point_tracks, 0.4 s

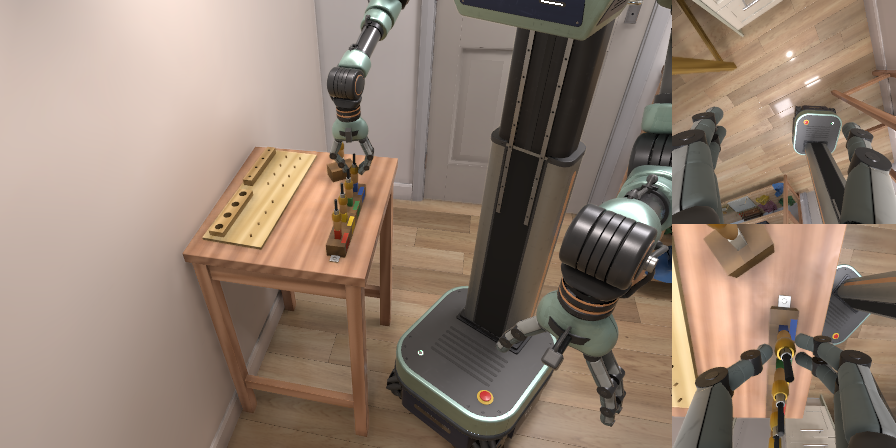R 46 -151 1315, 10 77 64, 99 -1 -14, 24, tips 0 -21 145, 12 20 146, -12 20 146. L 292 200 661, 6 76 65, -72 -42 56, 126, tips 0 75 145, 12 -74 147, -12 -74 147. Base. Camera 850, -6 -76 -65
0: (348.8, 125.6, 1.238)
1: (344.1, 166.2, 1.318)
2: (360.8, 165.8, 1.312)
3: (0.000, -0.021, 0.145)
4: (0.012, 0.020, 0.146)
5: (-0.012, 0.020, 0.146)
10: (577.2, 315.9, 0.584)
11: (504.4, 343.3, 0.702)
12: (610.7, 407.8, 0.621)
13: (0.000, 0.075, 0.145)
14: (0.012, -0.074, 0.147)
15: (-0.012, -0.074, 0.147)
base: (0.000, 0.000, 0.000)

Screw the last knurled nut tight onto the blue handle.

0: (349.9, 126.7, 1.234)
1: (347.1, 170.0, 1.304)
2: (359.1, 162.5, 1.324)
10: (577.6, 315.9, 0.584)
11: (504.6, 343.3, 0.702)
12: (611.0, 407.9, 0.621)
